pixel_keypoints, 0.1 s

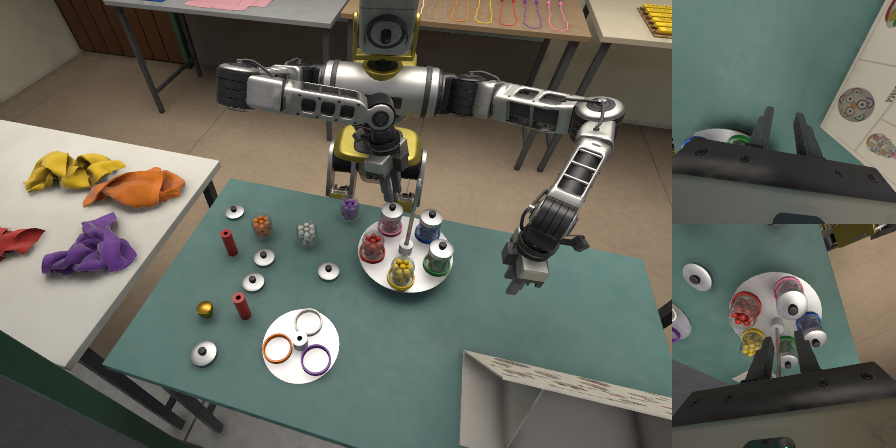R 136 -75 894, 23 74 64, 58 -63 52, 29. L 379 125 806, 1 65 76, -20 75 -63, 29. Base. Camera 832, -2 -65 -76

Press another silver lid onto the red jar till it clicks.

R528405501527479502540456509 L695535500 B500500500
